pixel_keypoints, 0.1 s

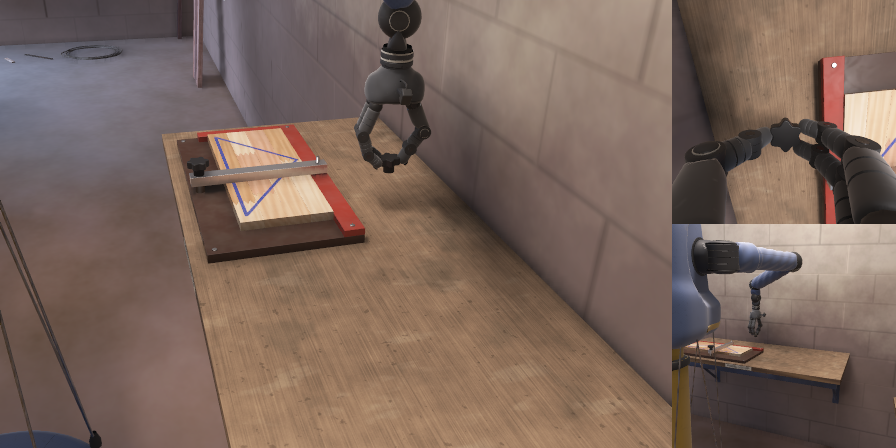R 105 -134 1360, -3 88 48, -99 4 -13, 29, tips 0 -26 175, 15 28 178, -15 23 177. Base. Camera 1475, 2 -88 -48

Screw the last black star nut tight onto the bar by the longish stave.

R531295525536382522519382525t500524490i500476492m500485495 B500500500
